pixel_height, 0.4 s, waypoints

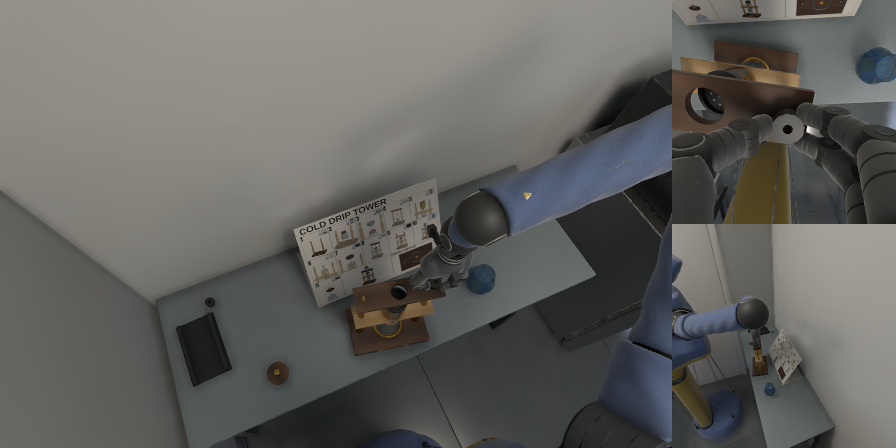R 225 982 349, 0 100 0, 96 0 28, 19, tips 0 -21 176, 15 21 177, -15 21 177. Base. Camera 1342, -1 89 46, 100 1 0

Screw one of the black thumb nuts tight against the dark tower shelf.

R433281359500589500485t500514495i500488496m500487496 B500500500
